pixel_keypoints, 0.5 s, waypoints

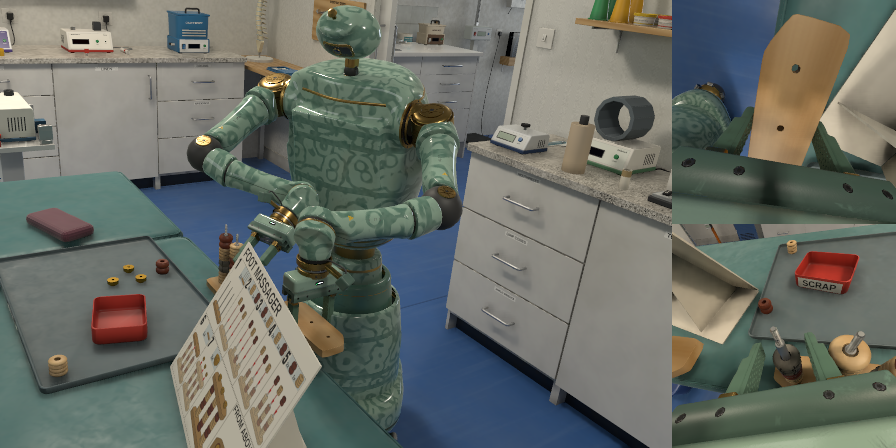R -201 90 1461, -57 72 -40, -78 -31 55, 50. L -53 204 1292, -8 93 37, -83 14 -54, 68. Base. Camera 1463, 8 -92 -37

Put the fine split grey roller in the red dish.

R442517507422581507401566507 L477569500455656501490642499
